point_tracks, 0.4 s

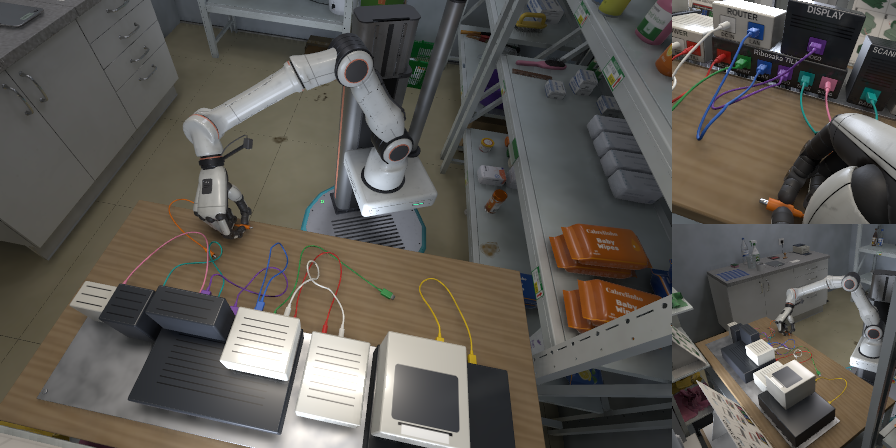R -266 14 961, 34 61 72, -23 79 -57, 0, tips 25 52 154, 27 77 155, 9 62 98, -14 57 88, -30 57 79. Base. Camera 810, 5 -57 -82
0: (219.1, 200.6, 0.875)
1: (244.8, 225.1, 0.966)
2: (242.2, 230.6, 0.955)
3: (0.025, 0.052, 0.154)
4: (0.027, 0.077, 0.155)
5: (0.009, 0.062, 0.098)
6: (-0.014, 0.057, 0.088)
7: (-0.030, 0.057, 0.079)
base: (0.000, 0.000, 0.000)

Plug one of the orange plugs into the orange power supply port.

0: (219.3, 200.7, 0.875)
1: (244.9, 225.2, 0.967)
2: (242.3, 230.7, 0.955)
3: (0.027, 0.066, 0.147)
4: (0.029, 0.064, 0.149)
5: (0.009, 0.062, 0.091)
6: (-0.014, 0.058, 0.081)
7: (-0.030, 0.058, 0.074)
